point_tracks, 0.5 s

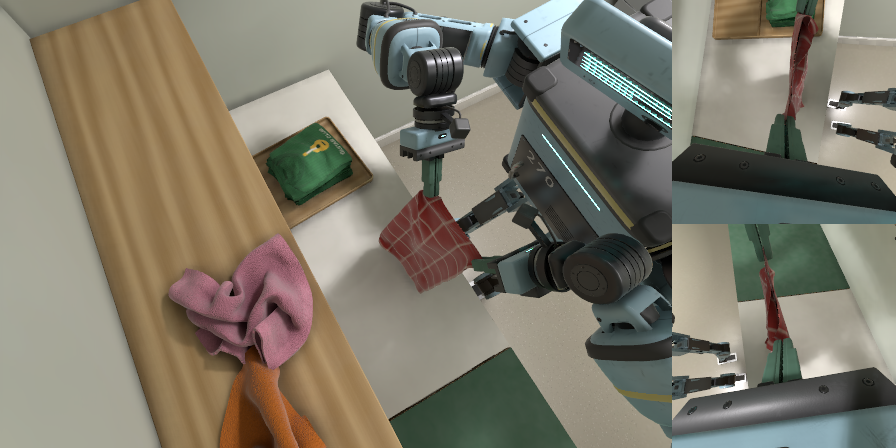R 180 -65 710, 9 88 46, -87 29 -39, 2. L 254 70 654, -37 7 93, 88 -30 38, 2. Base. Camera 1044, 0 -35 -94
0: (432.0, 124.9, 0.655)
1: (434.7, 187.1, 0.714)
2: (425.9, 190.1, 0.706)
10: (541.7, 265.1, 0.543)
11: (485.7, 260.9, 0.658)
12: (476.3, 265.2, 0.649)
base: (0.000, 0.000, 0.000)

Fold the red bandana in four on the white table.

0: (435.1, 123.2, 0.654)
1: (437.0, 185.8, 0.713)
2: (428.9, 188.4, 0.705)
10: (545.7, 263.2, 0.542)
11: (488.5, 259.5, 0.657)
12: (479.4, 263.7, 0.649)
base: (-0.114, 0.000, 0.000)
